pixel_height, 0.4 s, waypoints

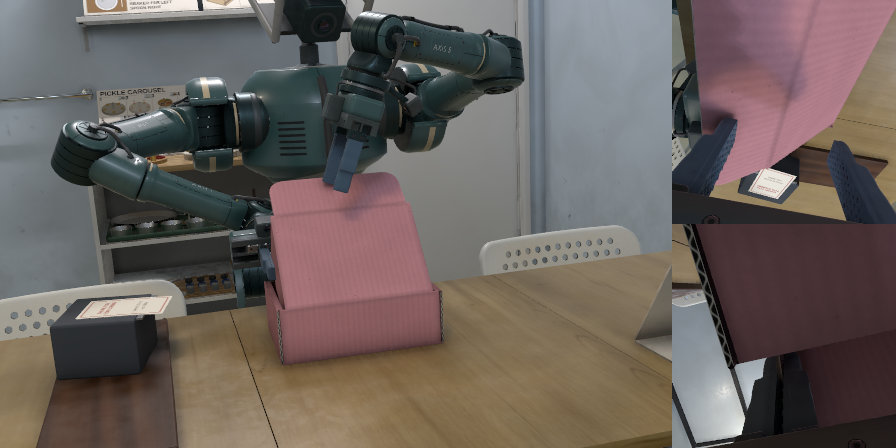R -105 290 1060, 20 14 -97, 98 -1 20, 2. L -10 167 1081, -34 94 -7, 20 0 -98, 71. Base. Camera 398, -1 21 98, 100 6 0

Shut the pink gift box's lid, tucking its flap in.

R273271106502501500498 L338215177500500500487 B500500500
